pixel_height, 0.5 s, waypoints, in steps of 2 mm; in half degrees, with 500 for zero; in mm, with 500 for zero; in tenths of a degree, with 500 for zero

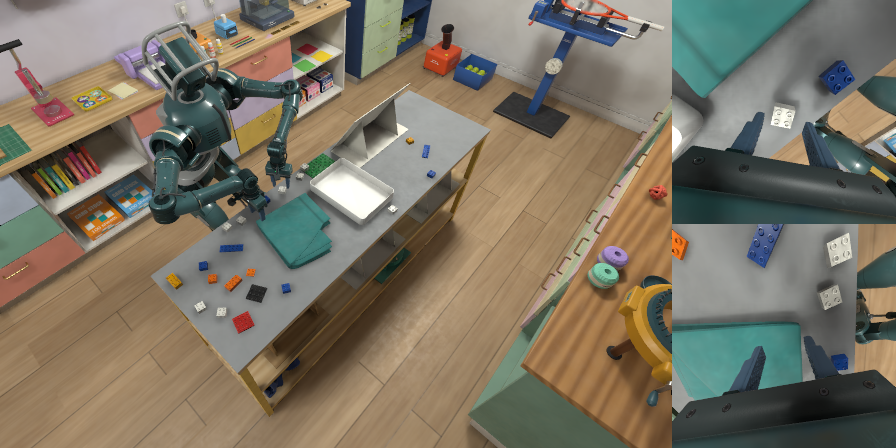R -315 1210 970, 2 100 1, -73 1 68, 54. L -244 1264 1187, -1 100 0, -98 -1 18, 54. Base. Camera 2114, 1 80 60, 100 -1 0

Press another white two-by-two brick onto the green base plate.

R257213452 L281188411 B500500500
